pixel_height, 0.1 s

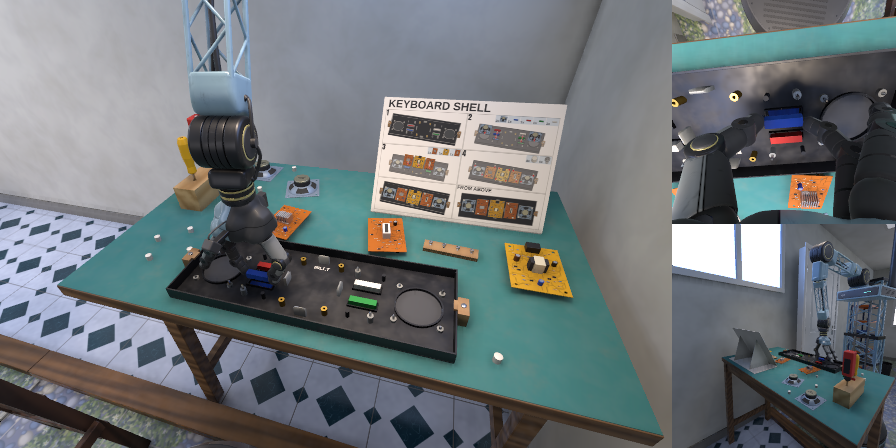R -180 477 489, 0 100 0, -90 0 43, 51, tips 0 -39 176, 30 114 166, 0 35 178, -30 114 166. Base. Camera 523, -2 60 80, 100 4 0

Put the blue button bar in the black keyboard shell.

R257272040500500500485t500503499i500500500m500495499r500500500 B500500500
